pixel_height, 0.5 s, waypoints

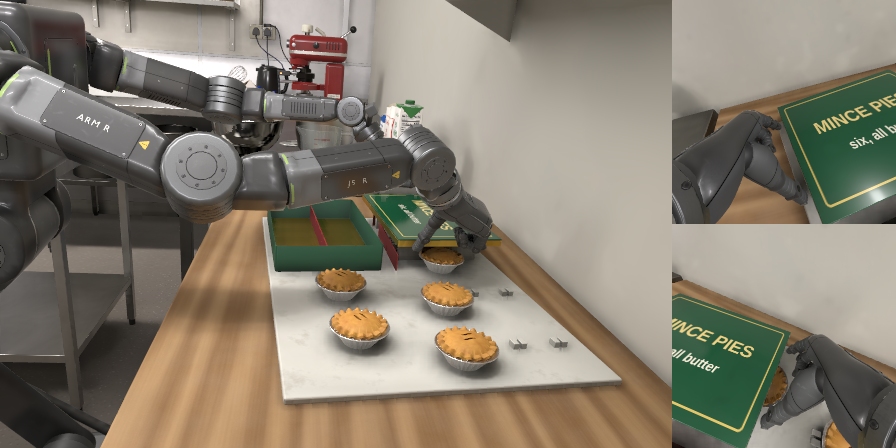R 220 310 827, -7 91 42, 99 0 17, 72, tips 15 -12 123, 16 105 124, 6 44 74, -10 41 65, -22 39 59. L 167 311 1131, 7 90 -42, -98 0 -17, 72, tips 15 12 123, 15 -105 124, 6 -44 75, -10 -40 67, -22 -39 60. Base. Camera 375, 2 33 95, 100 -7 0

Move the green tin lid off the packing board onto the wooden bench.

R448242065500500500499t500500500i500500500r500500499l500500499 L400195065501501500499t500500500i500500501m500500500r500500500l500500500 B500500500
